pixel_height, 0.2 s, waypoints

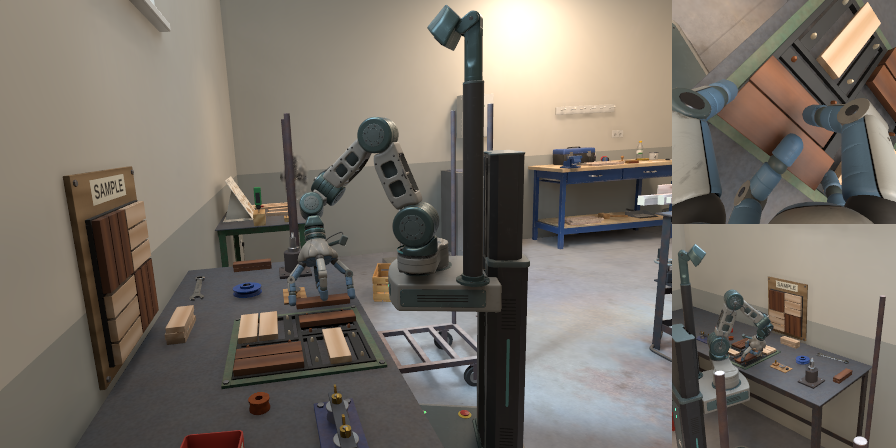R -59 409 1110, 8 87 -48, -99 0 -16, 140, tips 0 -78 157, 41 0 158, 0 81 157, 13 0 136. Base. Camera 467, -1 19 98, 100 6 0

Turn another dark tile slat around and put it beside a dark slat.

R323297056500500500485t500506501i500500500m500490502r500500500 B500500500
